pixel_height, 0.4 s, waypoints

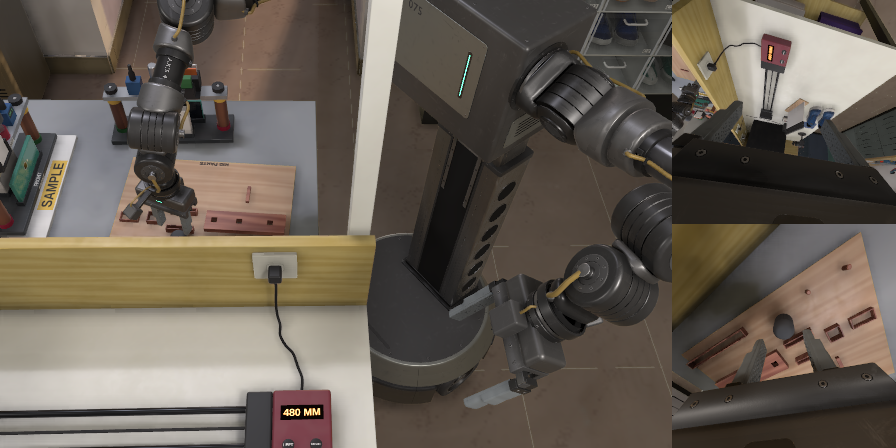R -303 1131 808, 0 100 0, -93 0 36, 52. L 198 757 345, -57 82 -3, 5 0 -100, 110. Base. Camera 1226, 3 81 59, 100 -4 0

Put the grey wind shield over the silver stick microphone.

R177238037 L467354468 B500500500
